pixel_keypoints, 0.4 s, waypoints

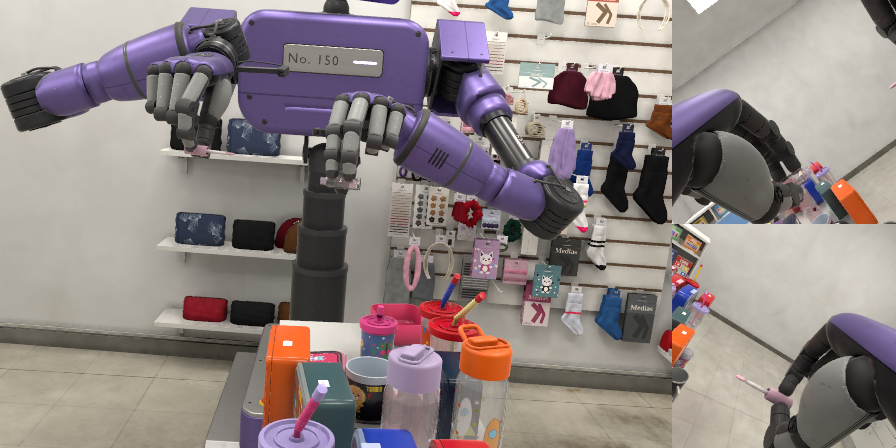R -266 -131 1212, -13 97 -21, -13 -23 -97, 2, tips 29 61 196, 31 100 198, 11 78 113, -17 74 100, -38 72 91. L 11 -88 1193, -16 80 -57, 7 59 81, 14, tips 27 -61 217, 41 -102 219, 11 -101 219, -17 -75 98, -39 -73 89. Camera 455, 7 -98 -20

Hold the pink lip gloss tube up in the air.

R380286489370380486368375490t501504499i501496498m500499501r500500499l501500500 L518359516508414488508400502t501488496i499506498m500505498r500500499l501501500
